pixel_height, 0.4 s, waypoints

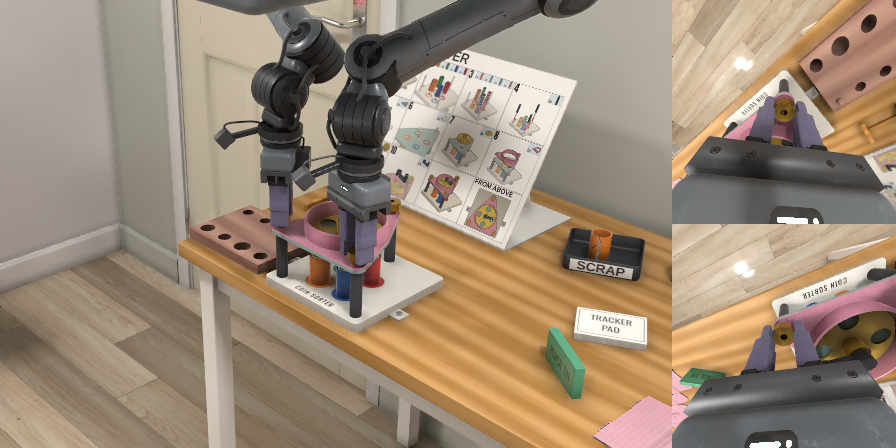R 43 658 1243, 0 100 0, -56 0 83, 28. L -76 658 1364, 0 100 0, 11 0 99, 28. Base. Camera 770, 1 44 90, 100 -2 0

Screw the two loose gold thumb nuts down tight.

R356250112500603500472 L281212113500603500472 B500500500
